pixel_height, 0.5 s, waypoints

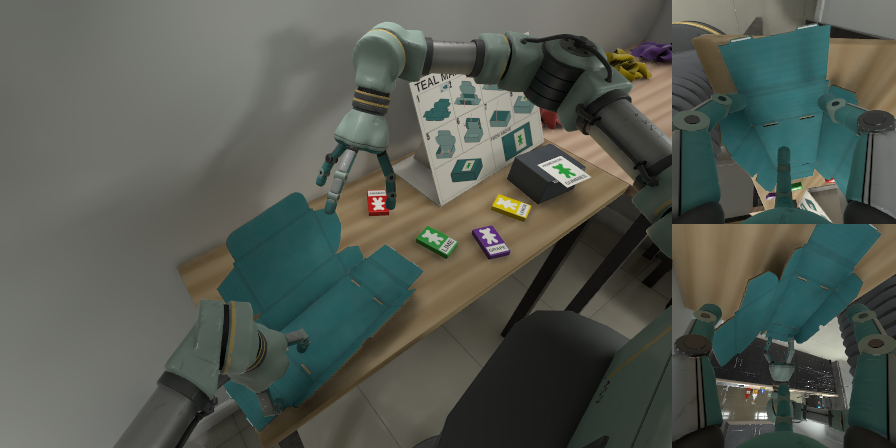R 3 470 498, -25 87 -42, 61 -19 -77, 142, tips 0 -82 147, 71 41 146, -71 41 147. L -125 630 254, 9 97 24, -91 -1 41, 88, tips 0 51 147, 47 -28 146, -44 -25 146. Base. Camera 675, -3 74 67, 100 4 0

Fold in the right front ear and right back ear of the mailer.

R386250078462537518500t500500500i500500500m500500500 L266377027472481509498t500500500i497503500m500500500 B500500500
